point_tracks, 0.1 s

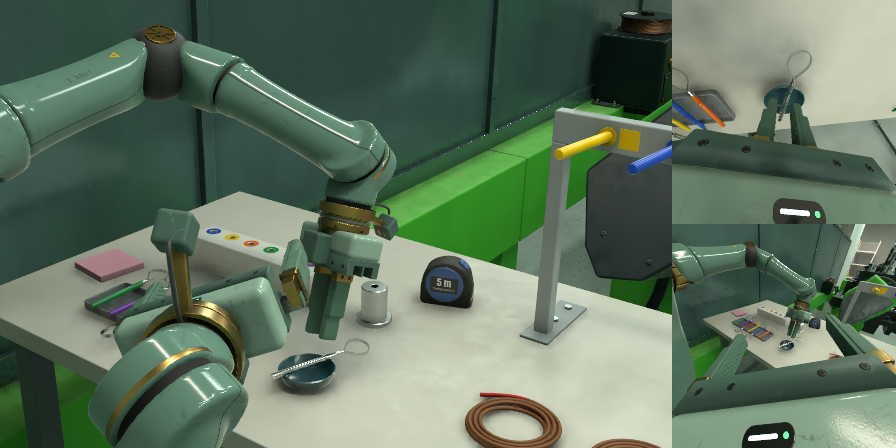R -88 43 739, 5 -31 95, 95 -29 -14, 110. L -17 125 1118, -21 98 6, 57 17 -80, 20. Camera 596, 1 -93 -37
0: (197.0, 340.9, 0.625)
1: (151.0, 299.6, 0.749)
2: (301.1, 253.2, 0.730)
10: (341.7, 229.3, 1.112)
11: (330.3, 329.9, 1.102)
12: (312.1, 321.5, 1.134)

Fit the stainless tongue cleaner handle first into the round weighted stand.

0: (197.0, 340.9, 0.626)
1: (151.0, 299.5, 0.749)
2: (301.1, 253.1, 0.730)
10: (339.8, 242.7, 1.109)
11: (326.3, 342.8, 1.102)
12: (311.5, 335.5, 1.129)
